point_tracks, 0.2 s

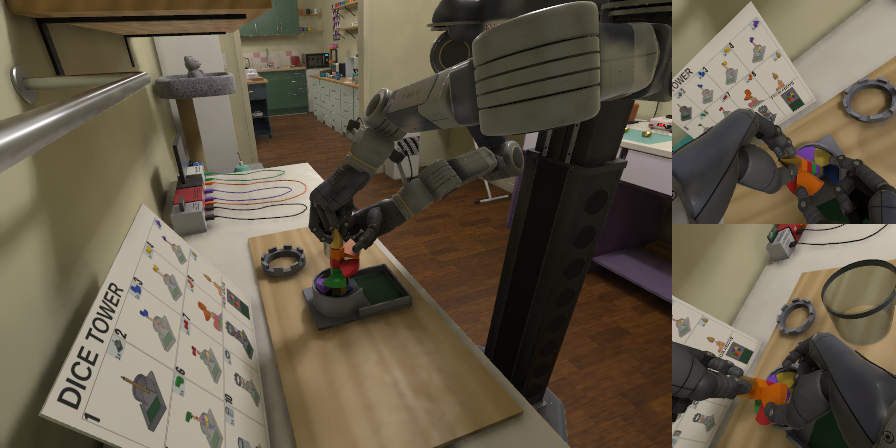R 23 46 722, -57 71 -42, -58 1 81, 35, tips 16 13 124, 15 81 126, 6 43 74, -10 40 66, -21 39 59. L -3 16 672, 9 86 51, 94 -24 25, 11, tips 15 -32 125, 24 -55 125, 5 -61 126, -10 -43 56, -22 -42 50. Base. Camera 502, -4 -89 -46
0: (376.1, 205.4, 0.771)
1: (354.4, 245.8, 0.699)
2: (338.4, 244.8, 0.744)
3: (0.016, 0.013, 0.124)
4: (0.015, 0.081, 0.126)
5: (0.006, 0.043, 0.074)
6: (-0.010, 0.040, 0.066)
7: (-0.021, 0.039, 0.059)
10: (327.2, 173.5, 0.611)
11: (341.0, 229.2, 0.676)
12: (325.8, 233.2, 0.668)
13: (0.015, -0.032, 0.125)
14: (0.024, -0.055, 0.125)
15: (0.005, -0.061, 0.126)
16: (-0.010, -0.043, 0.056)
17: (-0.022, -0.042, 0.050)
base: (0.000, 0.000, 0.000)

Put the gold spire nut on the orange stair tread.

0: (376.0, 207.7, 0.775)
1: (351.9, 248.7, 0.711)
2: (340.4, 247.4, 0.744)
3: (0.000, 0.027, 0.121)
10: (326.7, 173.4, 0.614)
11: (339.3, 230.8, 0.672)
12: (329.0, 231.5, 0.674)
13: (0.014, -0.044, 0.121)
14: (0.023, -0.052, 0.125)
15: (0.005, -0.048, 0.120)
16: (-0.011, -0.043, 0.056)
17: (-0.021, -0.041, 0.051)
